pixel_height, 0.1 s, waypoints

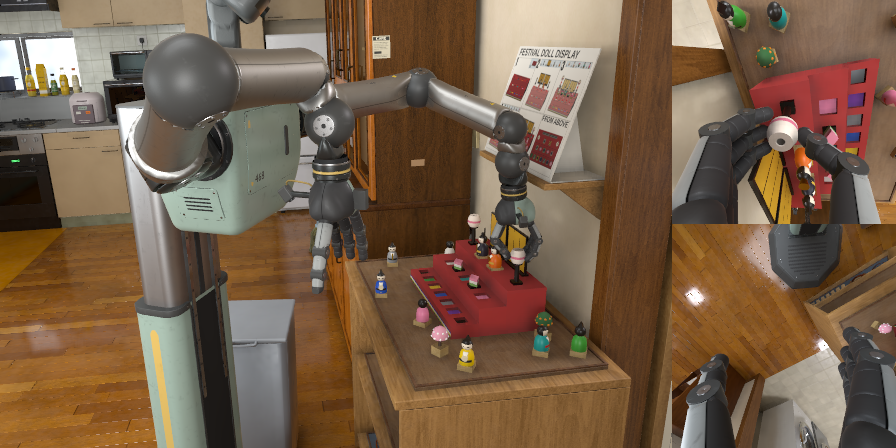R -15 358 901, 0 100 0, 36 0 93, 126, tips 0 -75 145, 23 74 147, 0 74 147, -23 74 147. L 423 522 1355, 12 99 7, -98 11 14, 30, tips 0 23 144, 23 -21 146, 0 -25 146, -23 -21 146. Base. Camera 727, -1 30 95, 100 4 0

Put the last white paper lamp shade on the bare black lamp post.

R335265369 L516252205500501499486t500498500i500500500m500503499r500500500 B500500500
